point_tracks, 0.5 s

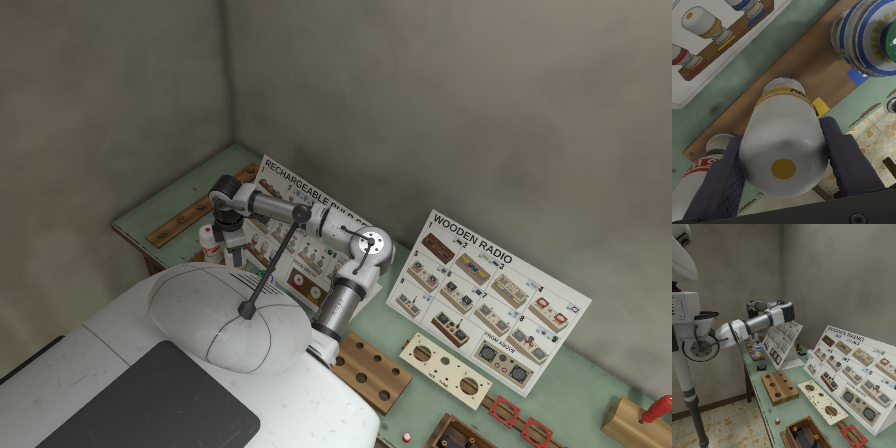R -265 78 1350, -6 67 74, 37 70 -61, 53. Base. Camera 1199, 7 -67 -74
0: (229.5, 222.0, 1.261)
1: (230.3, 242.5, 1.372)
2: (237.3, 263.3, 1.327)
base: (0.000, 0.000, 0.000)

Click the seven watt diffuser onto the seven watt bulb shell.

0: (230.0, 226.2, 1.272)
1: (231.2, 247.6, 1.380)
2: (237.2, 265.5, 1.341)
